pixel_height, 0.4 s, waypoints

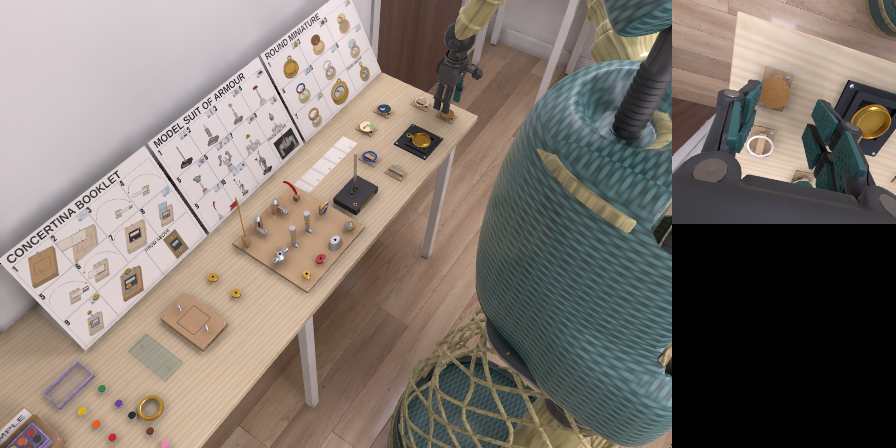R 342 1246 1409, 0 100 0, -60 0 -80, 56. Camera 1324, 0 80 60, 100 0 0

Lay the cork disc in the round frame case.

R448105043500497500500
